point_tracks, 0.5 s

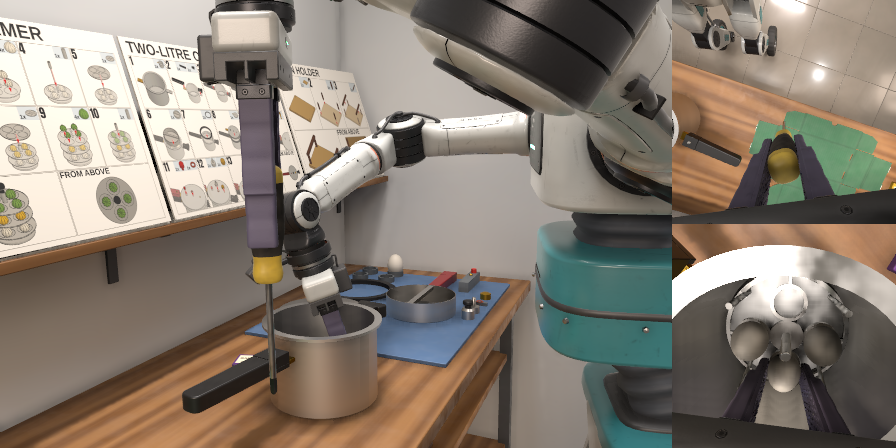R 21 223 916, 32 93 19, -10 -16 98, 42. L -60 4 499, 3 99 16, 0 16 -99, 29. Base. Camera 412, -3 -99 -16
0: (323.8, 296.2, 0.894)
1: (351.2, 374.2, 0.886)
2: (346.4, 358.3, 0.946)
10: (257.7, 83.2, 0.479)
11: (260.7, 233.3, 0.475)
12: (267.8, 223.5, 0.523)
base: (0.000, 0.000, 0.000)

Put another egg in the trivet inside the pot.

0: (323.8, 296.3, 0.894)
1: (351.7, 376.4, 0.878)
2: (345.8, 356.6, 0.954)
10: (257.8, 82.6, 0.480)
11: (263.1, 229.6, 0.489)
12: (266.0, 225.6, 0.509)
